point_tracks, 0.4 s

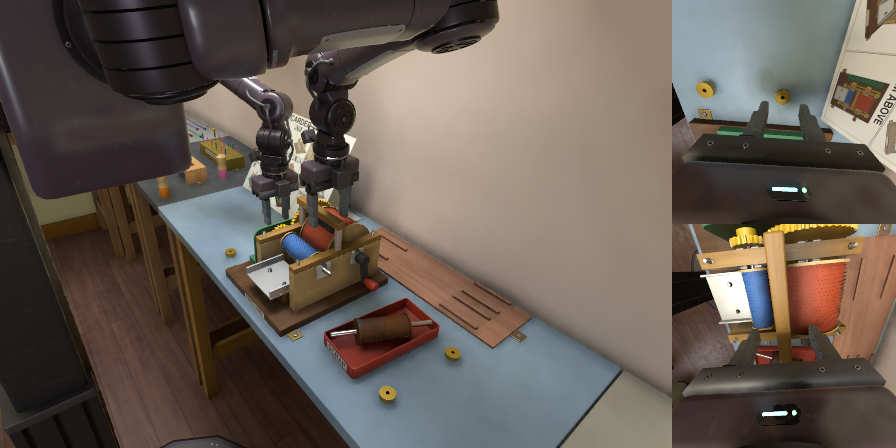R -15 -17 834, -4 87 49, 79 -28 55, 68. L -156 -18 1063, -4 87 49, 78 -28 55, 42. Base. Camera 1444, 4 -87 -49
0: (329.7, 159.4, 0.775)
1: (310.2, 220.5, 0.810)
2: (344.4, 209.2, 0.858)
10: (274.0, 173.7, 1.004)
11: (285.8, 213.1, 1.080)
12: (265.2, 219.6, 1.046)
base: (0.000, 0.000, 0.000)

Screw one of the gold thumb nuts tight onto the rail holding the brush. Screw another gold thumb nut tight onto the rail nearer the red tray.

0: (329.4, 156.2, 0.773)
1: (309.4, 217.8, 0.807)
2: (344.5, 206.3, 0.857)
10: (273.6, 173.7, 1.004)
11: (285.5, 213.1, 1.080)
12: (264.9, 219.5, 1.046)
